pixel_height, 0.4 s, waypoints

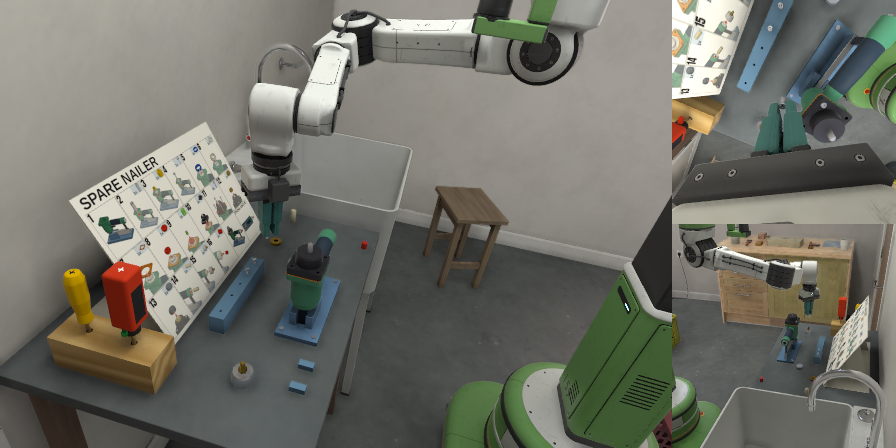R -76 437 679, 0 100 0, 88 0 47, 8. Base. Camera 657, 6 52 85, 99 -11 0

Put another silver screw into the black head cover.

R311228255499506500492 B500500500
